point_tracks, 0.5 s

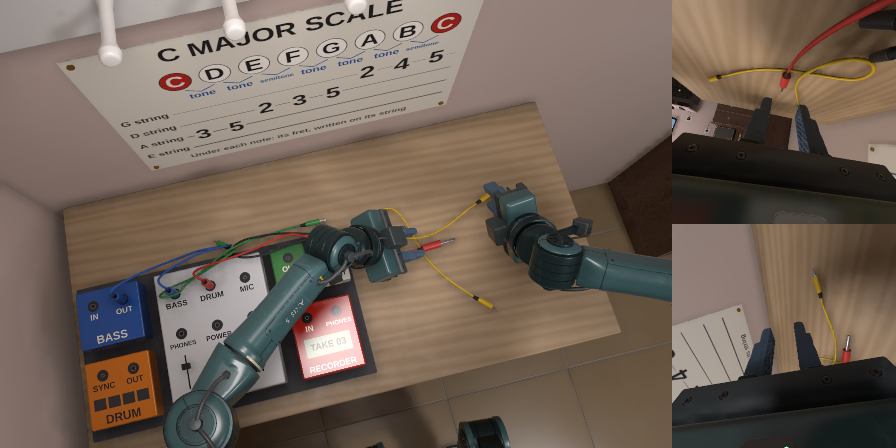R 265 -45 952, -16 -46 87, 29 82 49, 26. L 134 35 993, 68 -1 73, -29 -92 26, 31. Base. Camera 1039, -1 -27 -96
0: (524.7, 230.1, 0.847)
1: (490.4, 184.7, 0.941)
2: (494.8, 207.7, 0.963)
10: (367.8, 245.3, 0.905)
11: (407.0, 229.4, 1.000)
12: (416.5, 256.2, 0.986)
base: (0.000, 0.000, 0.000)

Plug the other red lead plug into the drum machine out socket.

0: (524.8, 230.0, 0.847)
1: (490.5, 184.7, 0.941)
2: (494.8, 207.7, 0.963)
10: (388.2, 244.8, 0.939)
11: (422.3, 233.0, 1.036)
12: (429.9, 253.6, 1.026)
